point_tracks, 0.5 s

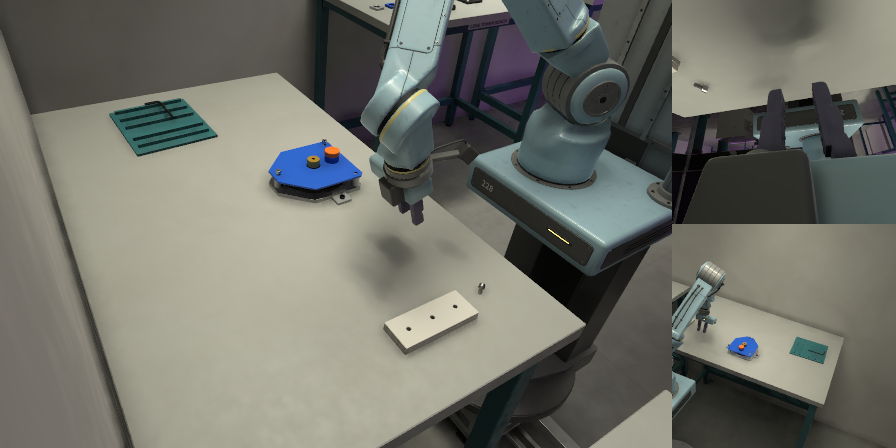R 123 -14 784, 21 66 72, -51 -55 66, 23. Base. Camera 543, 6 -78 -62
0: (405.3, 155.3, 0.698)
1: (422.9, 221.6, 0.770)
2: (405.7, 206.5, 0.799)
base: (0.000, 0.000, 0.000)

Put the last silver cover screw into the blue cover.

0: (505.3, 179.3, 0.665)
1: (498.0, 254.2, 0.730)
2: (469.0, 243.4, 0.746)
